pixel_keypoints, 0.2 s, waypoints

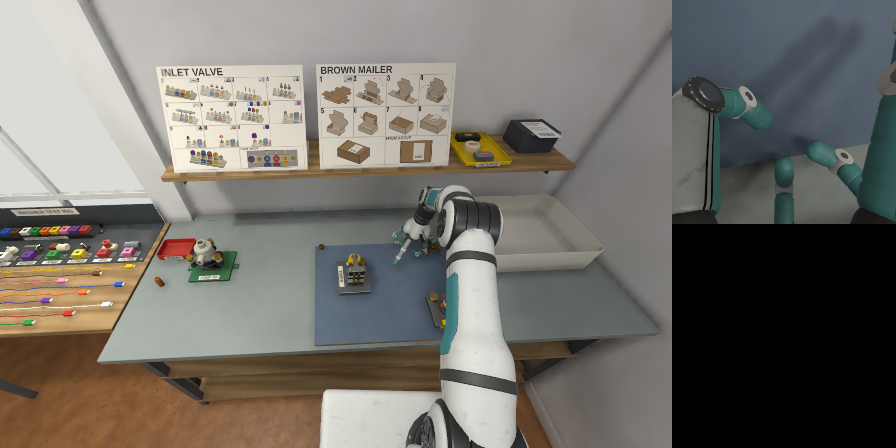R 289 96 1074, -15 73 67, -56 -62 55, 41, tips 0 -29 132, 113 -37 129, 17 23 133, -17 23 133, -113 -37 129. Base. Camera 857, 0 -71 -71

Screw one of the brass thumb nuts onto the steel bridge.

R582506489578548486565530493t500500500i500500500m501501500r500500500l500500500 B500500500
